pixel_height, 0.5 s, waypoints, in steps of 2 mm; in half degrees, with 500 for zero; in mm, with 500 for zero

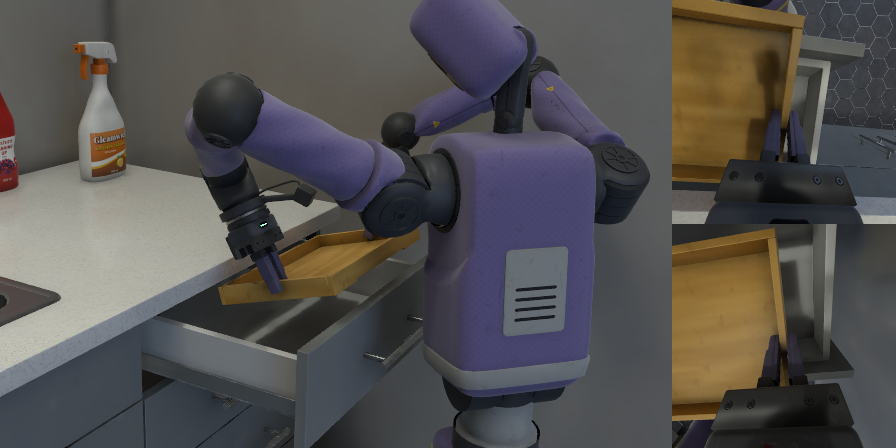R 80 438 1361, -20 97 11, 47 0 88, 8. L -63 441 1112, 46 86 -24, -47 0 -88, 8. Camera 1355, 1 30 95, 100 -4 0

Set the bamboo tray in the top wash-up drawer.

R352265423509499518492 L257323422510499518492
